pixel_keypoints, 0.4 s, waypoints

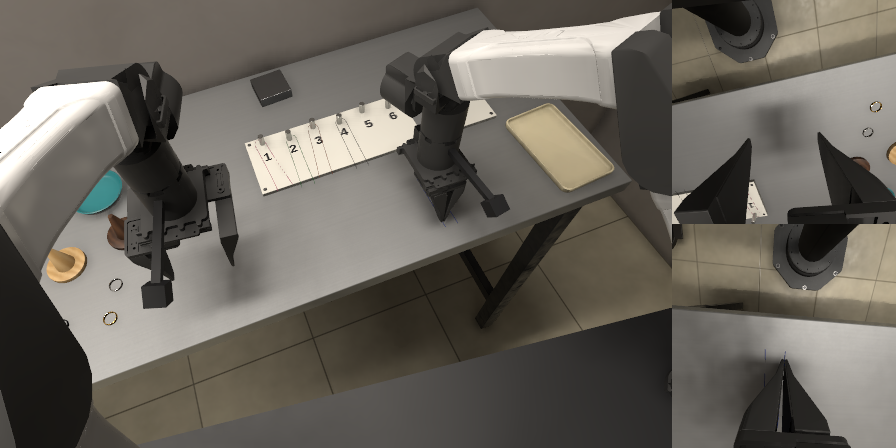R 166 -14 706, 5 57 82, -94 31 -15, 1. L -172 53 575, 5 49 87, -97 23 -7, 75. Camera 627, -6 -50 -86

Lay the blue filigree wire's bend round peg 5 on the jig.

R626358471599445471590448468 L330490500329574500401547500
